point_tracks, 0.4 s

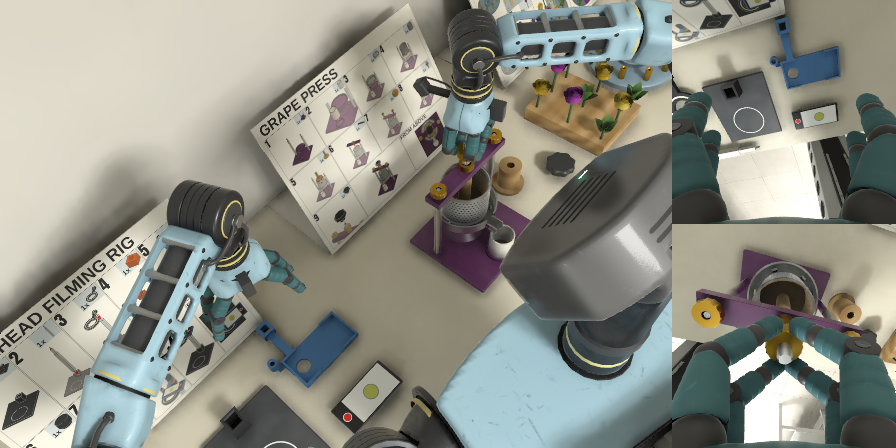R 217 -124 993, 14 54 83, 48 -77 42, 4, tips 20 -8 129, 19 12 130, -19 7 129, -19 -5 129. L -119 110 871, 13 56 82, 85 -49 20, 112, tips 19 66 131, 19 -66 131, -19 -66 131, -19 66 131. Base. Camera 1014, -13 -55 -82
0: (470.0, 95.7, 0.893)
1: (463.8, 153.1, 0.988)
2: (469.4, 142.7, 0.998)
3: (0.020, -0.008, 0.129)
4: (0.019, 0.012, 0.130)
5: (-0.019, 0.007, 0.129)
6: (-0.019, -0.005, 0.129)
10: (229.5, 256.6, 0.772)
11: (291.7, 275.9, 0.884)
12: (211.8, 322.8, 0.858)
13: (0.019, 0.066, 0.131)
14: (0.019, -0.066, 0.131)
15: (-0.019, -0.066, 0.131)
16: (-0.019, 0.066, 0.131)
base: (0.000, 0.000, 0.000)

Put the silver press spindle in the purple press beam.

0: (470.3, 98.1, 0.897)
1: (464.5, 154.3, 0.992)
2: (469.2, 145.6, 1.001)
3: (0.019, 0.007, 0.120)
4: (0.019, -0.016, 0.114)
5: (-0.019, -0.017, 0.114)
6: (-0.019, 0.019, 0.113)
10: (229.5, 256.7, 0.772)
11: (291.7, 276.0, 0.884)
12: (211.7, 322.9, 0.858)
